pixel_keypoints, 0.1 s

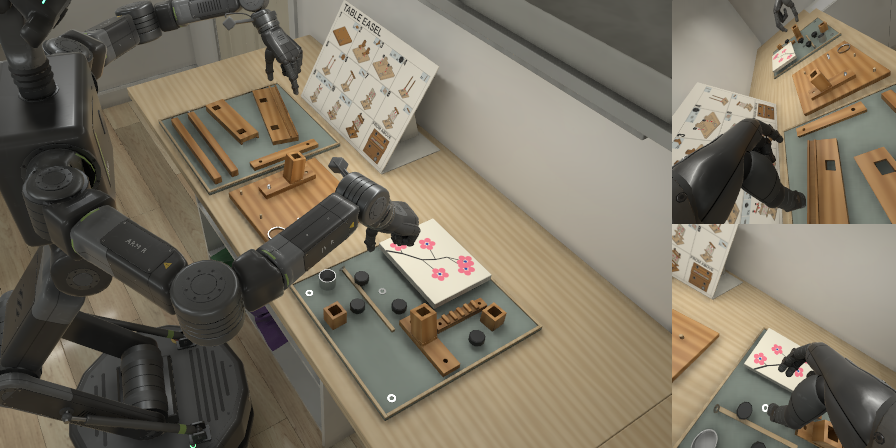R 97 32 1214, -13 61 78, 85 -33 41, 49, tips 15 15 124, 24 78 125, 7 79 125, -10 40 66, -21 39 59. L -139 -371 1625, 0 71 70, -72 -48 50, 56, tips 15 2 124, 15 -95 125, 6 -44 74, -10 -40 66, -22 -39 60. Base. Camera 1887, 0 -71 -70

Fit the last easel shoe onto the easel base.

R580502464550569468581547470t500500500i500501500m500501500r500500500l501500499 L443226500438282499455296501t501500500i500499500m500500501r500500500l501500500 B500500500
